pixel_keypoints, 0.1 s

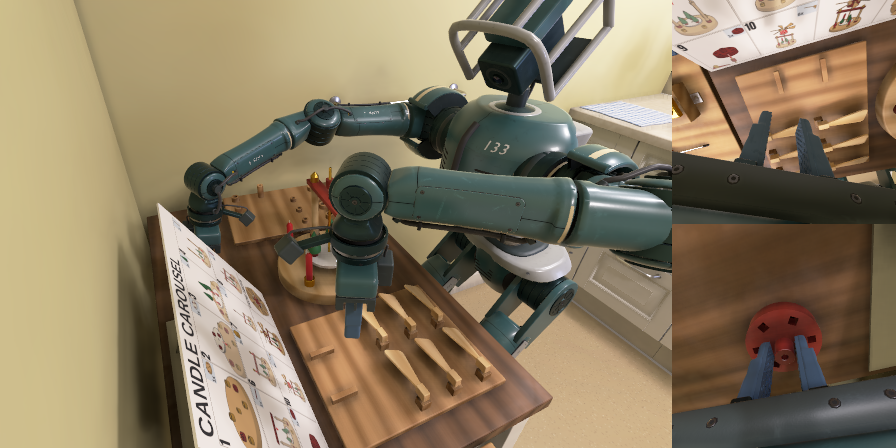R -286 94 845, -16 85 50, 36 52 -77, 25. L 23 132 534, -2 83 55, 5 -55 83, 28. Base. Camera 1388, 2 -83 -55

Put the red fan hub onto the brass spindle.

R370493499369555494371569505 B500500500
